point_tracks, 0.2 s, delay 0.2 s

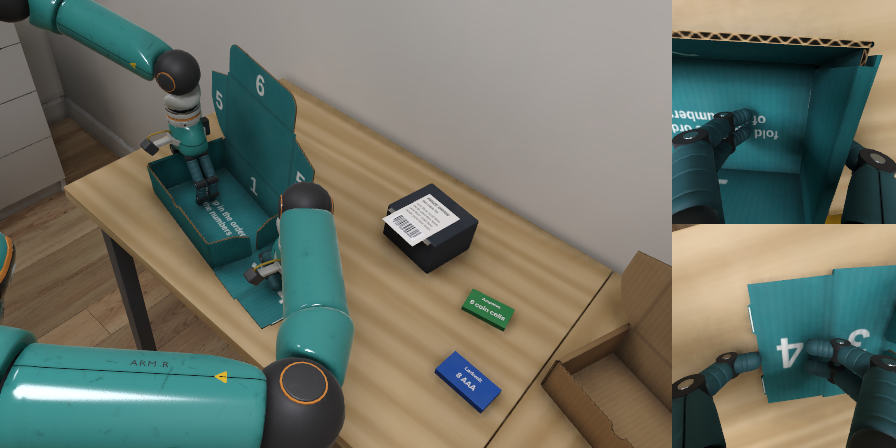R -76 122 947, -15 61 78, -56 -70 43, 42, tips 0 -31 129, 12 28 130, -12 28 130. L -269 -77 1098, -6 72 70, -60 -58 55, 72, tips 0 45 145, 12 -43 146, -12 -46 146. Base. Camera 768, 8 -70 -71
0: (295.9, 256.1, 0.854)
1: (298.6, 311.8, 0.934)
2: (278.6, 283.2, 0.961)
3: (0.000, -0.031, 0.129)
4: (0.012, 0.028, 0.130)
5: (-0.012, 0.028, 0.130)
10: (185.4, 130.1, 1.015)
11: (182.2, 169.6, 1.124)
12: (204.7, 195.9, 1.073)
13: (0.000, 0.045, 0.145)
14: (0.012, -0.043, 0.146)
15: (-0.012, -0.046, 0.146)
base: (0.000, 0.000, 0.000)

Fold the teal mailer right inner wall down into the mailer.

0: (294.8, 252.2, 0.853)
1: (294.7, 304.8, 0.936)
2: (278.6, 281.9, 0.957)
3: (0.000, -0.029, 0.131)
10: (187.1, 136.7, 1.021)
11: (182.0, 172.8, 1.132)
12: (206.2, 202.1, 1.081)
13: (0.000, 0.044, 0.145)
14: (0.012, -0.054, 0.147)
15: (-0.012, -0.049, 0.146)
